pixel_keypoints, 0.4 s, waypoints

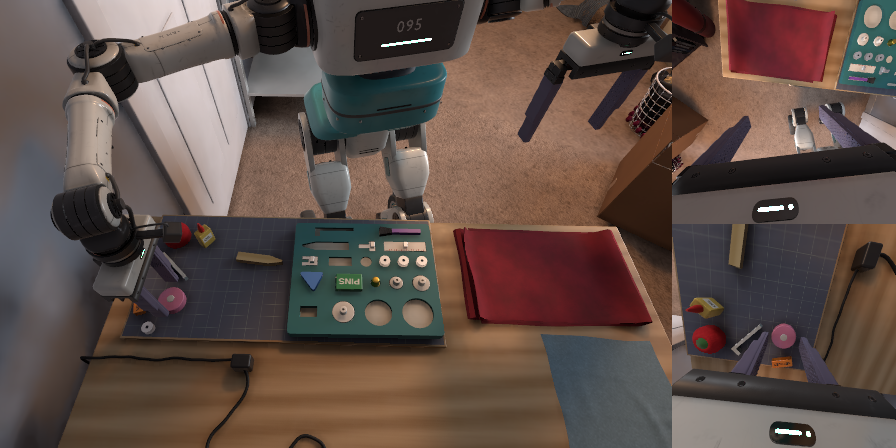R -316 129 700, 1 56 83, -2 83 -56, 58. L 394 -170 660, 0 56 83, -97 19 -13, 128. Camera 702, 0 -56 -83

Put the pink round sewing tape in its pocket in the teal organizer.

R308565527339581522328639524 L763260500
